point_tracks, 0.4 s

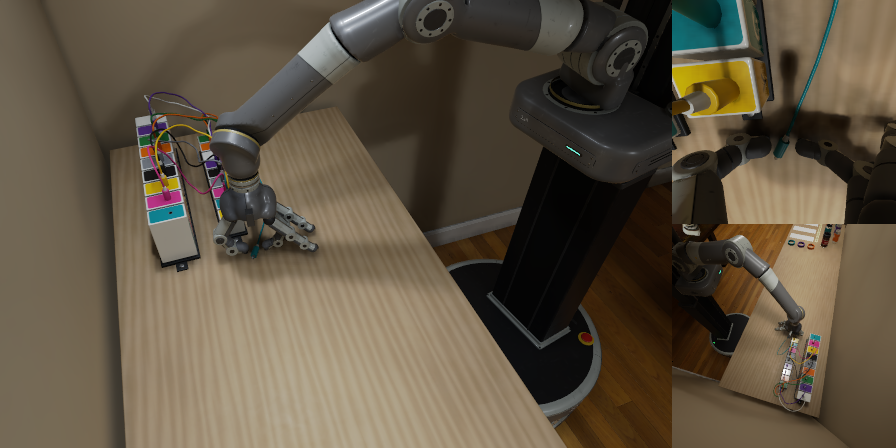R -175 55 1095, 2 76 65, 98 -15 14, 28, tips 0 -27 158, 30 125 157, 0 24 160, -30 121 160. Base. Camera 813, 0 -71 -70
0: (247.9, 205.3, 1.016)
1: (244.1, 249.6, 1.091)
2: (266.1, 246.3, 1.098)
3: (0.000, -0.027, 0.158)
4: (0.030, 0.125, 0.157)
5: (0.000, 0.024, 0.160)
6: (-0.030, 0.121, 0.160)
base: (0.000, 0.000, 0.000)

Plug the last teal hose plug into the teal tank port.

0: (248.5, 207.7, 1.021)
1: (247.0, 251.3, 1.097)
2: (264.2, 248.7, 1.102)
3: (0.000, -0.023, 0.158)
5: (0.000, 0.018, 0.159)
6: (-0.030, 0.125, 0.157)
